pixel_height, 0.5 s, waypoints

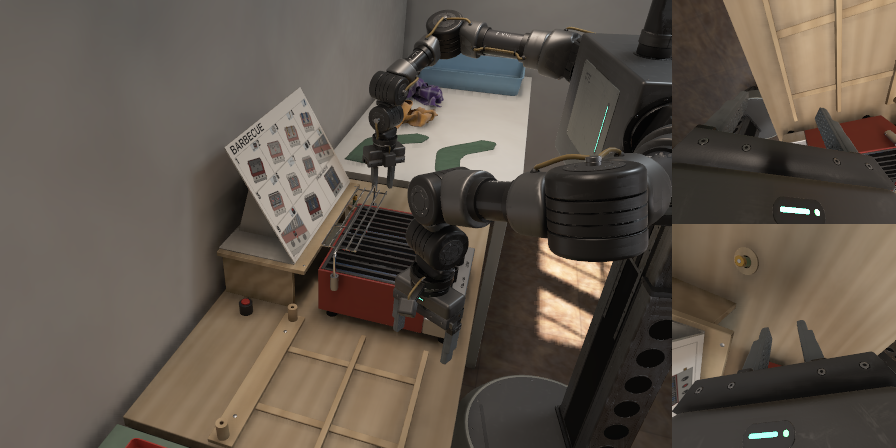R 146 734 1376, 1 100 0, 94 -1 33, 36. L 161 666 683, 0 100 0, -69 -1 73, 94. Base. Camera 859, 1 53 85, 100 -2 0

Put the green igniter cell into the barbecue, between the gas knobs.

R355181096501515501500 L421339193500500500500 B500500500
